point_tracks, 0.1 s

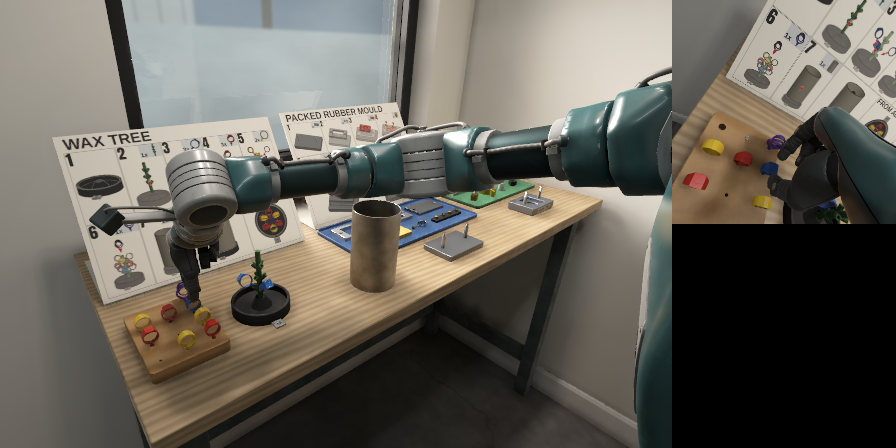R -227 99 613, -3 90 42, -50 -38 78, 9, tips 15 29 124, 15 64 126, 6 43 74, -10 40 66, -22 39 59. Camera 414, 2 -91 -41
0: (179.0, 216.4, 0.562)
1: (191.6, 291.4, 0.602)
2: (187.6, 282.0, 0.624)
3: (0.015, 0.029, 0.124)
4: (0.015, 0.064, 0.126)
5: (0.006, 0.043, 0.074)
6: (-0.010, 0.040, 0.066)
7: (-0.022, 0.039, 0.059)

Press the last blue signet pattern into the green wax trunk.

0: (179.2, 216.3, 0.562)
1: (191.8, 291.3, 0.602)
2: (187.7, 281.7, 0.625)
3: (0.015, 0.030, 0.124)
5: (0.007, 0.043, 0.073)
7: (-0.021, 0.039, 0.058)
